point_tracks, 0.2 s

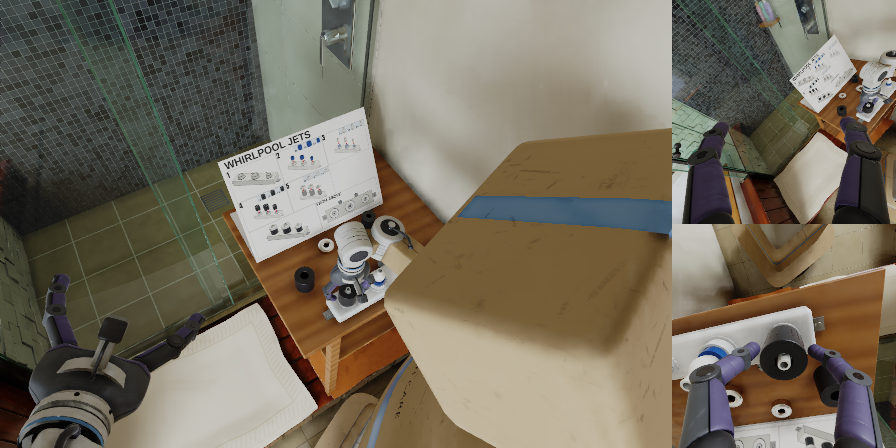R 29 172 1057, -3 57 82, -96 22 -19, 56, tips 0 -36 146, 0 36 147. L -231 91 479, -13 -44 89, 89 35 30, 126, tips 0 75 146, 0 -74 147. Base. Camera 1036, 3 -57 -82
0: (349.3, 269.1, 0.959)
1: (361.0, 288.5, 1.064)
2: (332.0, 296.1, 1.050)
3: (0.000, -0.036, 0.146)
4: (0.000, 0.036, 0.147)
10: (88.4, 387.1, 0.373)
11: (193.5, 321.9, 0.501)
12: (59.2, 283.9, 0.457)
13: (0.000, 0.075, 0.146)
14: (0.000, -0.074, 0.147)
base: (0.000, 0.000, 0.000)

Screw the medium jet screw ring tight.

0: (349.6, 269.4, 0.957)
1: (357.3, 282.7, 1.072)
2: (336.2, 302.6, 1.040)
3: (0.000, -0.037, 0.146)
10: (88.8, 387.1, 0.373)
11: (193.8, 321.9, 0.501)
12: (59.6, 283.8, 0.457)
